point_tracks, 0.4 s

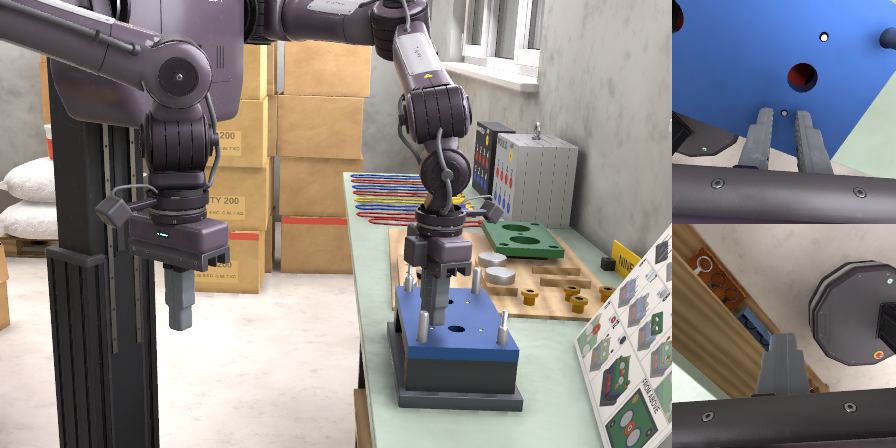R -181 110 834, -3 97 26, -86 -16 49, 0. L 138 127 1025, -4 97 26, 34 25 -91, 18. Base. Camera 491, 3 -97 -26
0: (177.0, 217.3, 0.803)
1: (186.1, 319.2, 0.829)
2: (173.2, 315.4, 0.839)
10: (438.0, 231.3, 0.994)
11: (438.0, 317.2, 1.008)
12: (425.7, 307.4, 1.043)
base: (0.000, 0.000, 0.000)

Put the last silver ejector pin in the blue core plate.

0: (176.7, 217.0, 0.803)
1: (185.9, 318.9, 0.829)
2: (172.7, 315.0, 0.839)
10: (437.5, 185.2, 1.022)
11: (439.1, 270.3, 1.032)
12: (424.6, 260.6, 1.074)
